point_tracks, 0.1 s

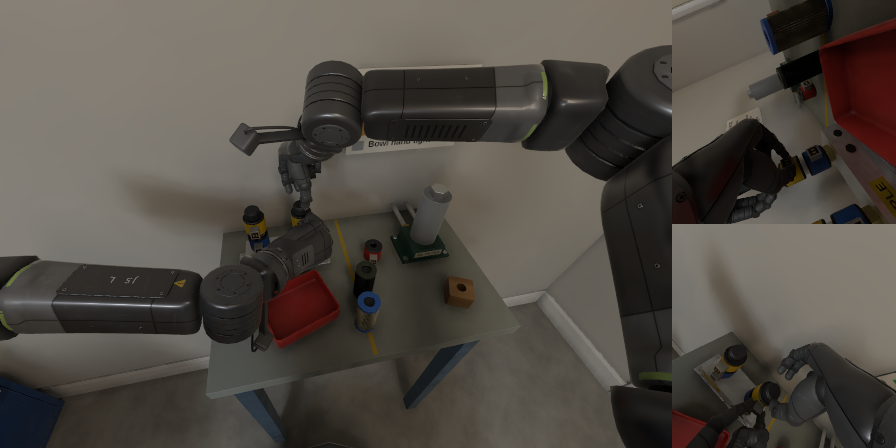R -69 -55 507, -3 71 71, -46 -64 62, 38, tips 14 20 124, 24 74 125, 6 73 125, -10 40 66, -21 39 59. L -60 10 522, -20 -44 88, -98 13 -16, 4, tips 16 -34 124, 16 -60 125, 7 -45 62, -10 -43 56, -22 -42 51. Base. Head -12 38. Camera 1304, 3 -71 -70
0: (292.3, 132.0, 0.422)
1: (303.9, 202.4, 0.489)
2: (292.0, 184.5, 0.525)
3: (0.014, 0.020, 0.124)
4: (0.024, 0.074, 0.125)
5: (0.006, 0.073, 0.125)
6: (-0.010, 0.040, 0.066)
7: (-0.021, 0.039, 0.059)
10: (311.7, 263.9, 0.417)
11: (297.4, 229.1, 0.520)
12: (310.0, 227.5, 0.524)
13: (0.016, -0.034, 0.124)
14: (0.016, -0.060, 0.125)
15: (0.007, -0.045, 0.062)
16: (-0.010, -0.043, 0.056)
17: (-0.022, -0.042, 0.051)
base: (0.000, 0.000, 0.000)
head: (-0.217, 0.663)

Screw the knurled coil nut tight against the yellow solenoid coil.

0: (293.8, 132.8, 0.416)
1: (307.2, 203.5, 0.483)
2: (291.3, 186.9, 0.517)
3: (0.015, 0.020, 0.125)
5: (0.006, 0.072, 0.125)
10: (312.0, 264.4, 0.416)
11: (298.9, 229.3, 0.520)
12: (309.3, 227.9, 0.523)
13: (0.017, -0.047, 0.120)
14: (0.018, -0.046, 0.121)
16: (-0.011, -0.044, 0.055)
